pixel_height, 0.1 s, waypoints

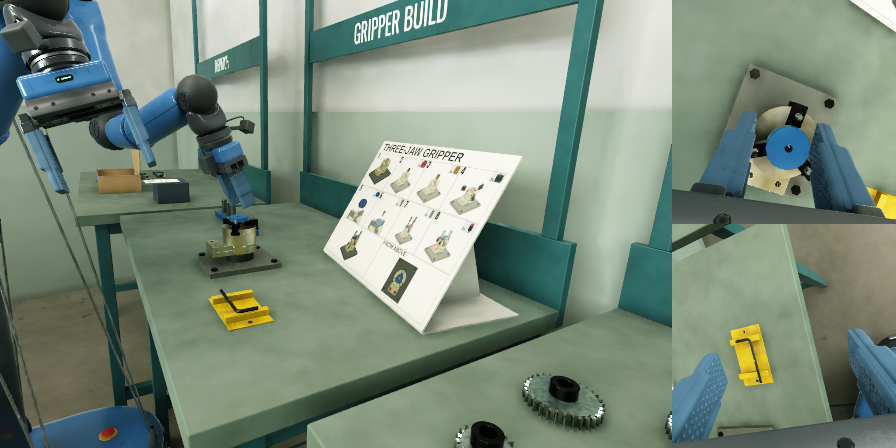R -284 66 510, 39 91 -15, -86 30 -42, 94. L -197 167 860, 31 93 19, 66 -7 -75, 43. Base. Camera 305, 1 24 97, 100 -3 0

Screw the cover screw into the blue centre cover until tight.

R105168239500499500500 L239198135485458495495 B500500500
